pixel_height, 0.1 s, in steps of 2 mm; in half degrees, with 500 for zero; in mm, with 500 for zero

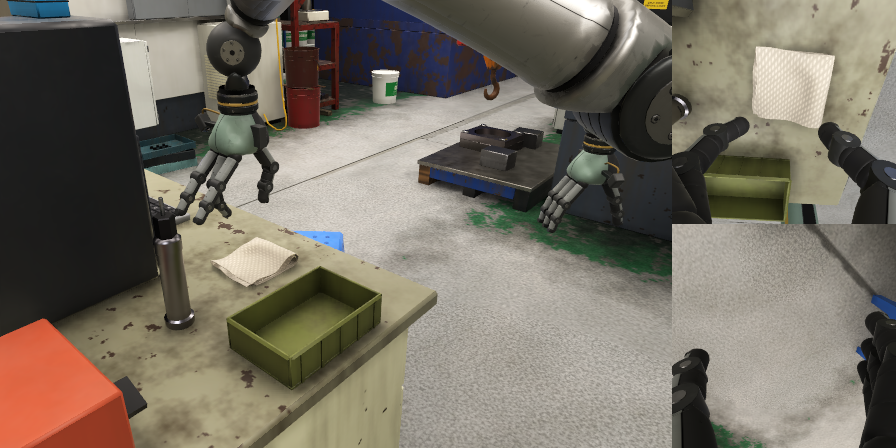R 506 438 936, 0 100 0, -100 0 -7, 126, tips 0 -75 145, 23 74 147, 0 74 147, -23 74 147. L -147 321 753, -1 100 0, 66 1 75, 59, tips 0 39 145, 23 -103 129, 0 -37 147, -23 -103 129. Camera 1145, 0 43 90, 100 0 0

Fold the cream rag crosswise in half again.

R582218354 L260187422500500500511t500507500i500500500m500493500r500500500
